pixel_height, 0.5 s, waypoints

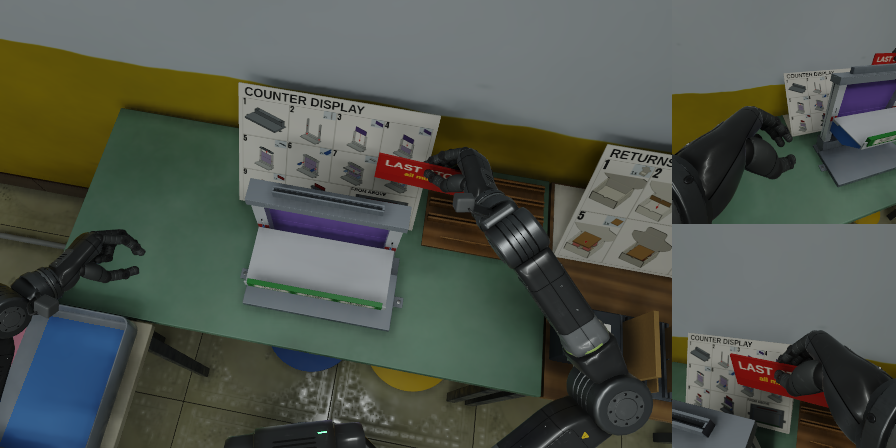R 185 837 435, -57 74 35, 28 -22 93, 0, tips 18 43 123, 23 57 127, 4 54 126, -12 63 122, -28 65 109. L -354 928 295, 65 75 11, -12 24 -96, 19, tips 15 -30 124, 24 -63 125, 6 -64 125, -10 -40 66, -21 -39 59. Base. Camera 1163, 2 93 37, 100 -2 0

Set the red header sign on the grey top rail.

R347169417506496498500t502517492i498489497m501490495r500500500l500500500 L132259235500500500501t500501500i500500500m500500500r500500500l500500500 B500500500
